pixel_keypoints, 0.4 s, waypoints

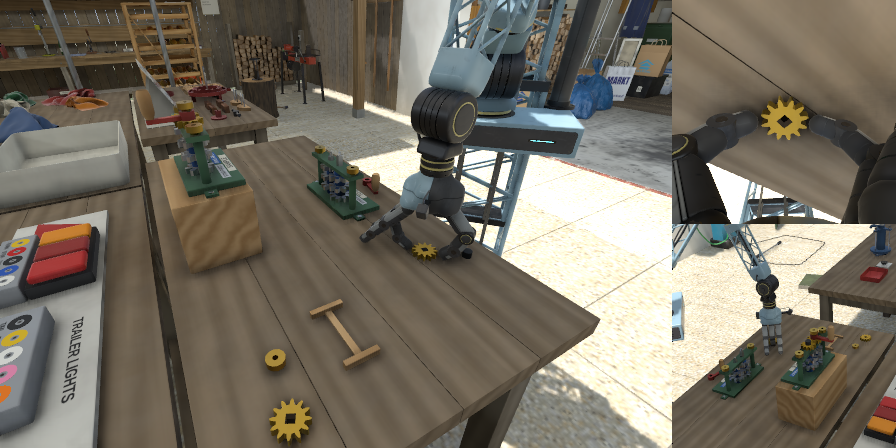R 187 53 722, 2 86 52, -88 -23 41, 55, tips 0 -41 164, 30 125 157, 0 38 166, -30 122 159. Base. Camera 436, -2 -85 -52

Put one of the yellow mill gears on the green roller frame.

R593467508602548511572537505t500504494i500500500m500495494r500503497 B500500500
